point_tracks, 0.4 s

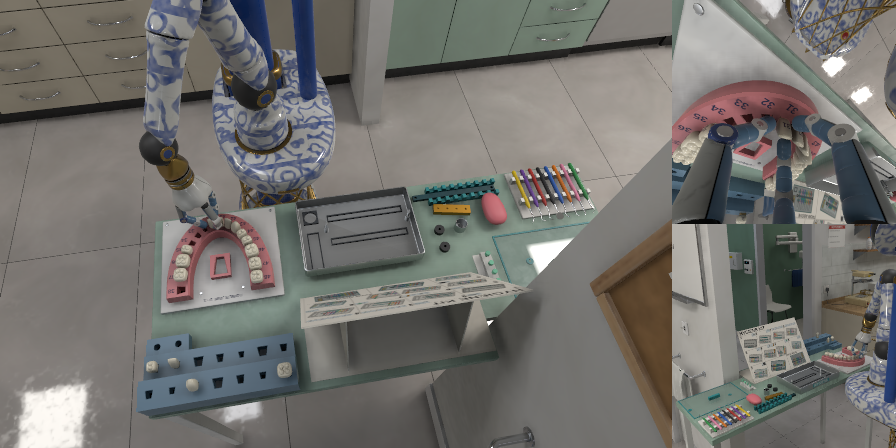R -308 -8 1116, 20 58 79, 93 -36 3, 23, tips 0 -19 147, 17 10 147, -17 10 146. Base. Camera 1030, 0 -50 -87
0: (187.5, 188.2, 1.022)
1: (201.5, 222.8, 1.116)
2: (217.9, 216.6, 1.117)
3: (0.000, -0.019, 0.147)
4: (0.017, 0.010, 0.147)
5: (-0.017, 0.010, 0.146)
base: (0.000, 0.000, 0.000)

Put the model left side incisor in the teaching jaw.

0: (179.6, 185.1, 0.972)
1: (194.3, 219.5, 1.070)
2: (211.6, 217.3, 1.063)
3: (0.000, -0.019, 0.146)
4: (0.017, 0.009, 0.147)
